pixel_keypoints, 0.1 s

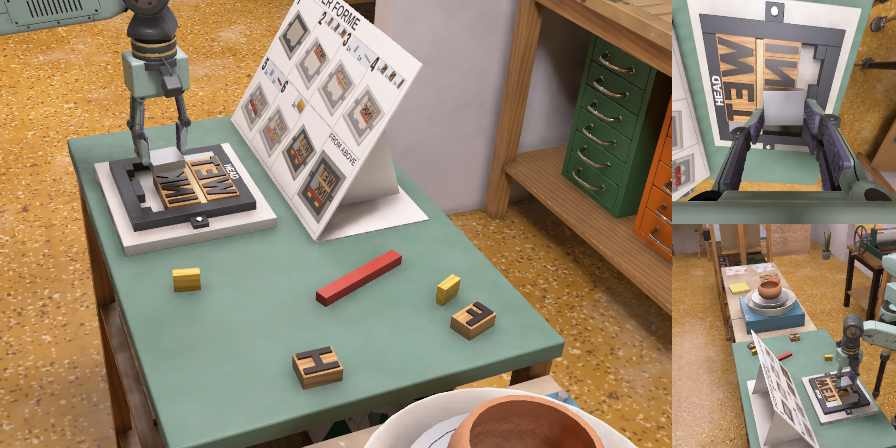R -265 -120 1280, -4 84 54, -88 22 -41, 49. Base. Camera 713, 4 -83 -55

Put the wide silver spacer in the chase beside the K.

R318260529342363525304371531 B500500500
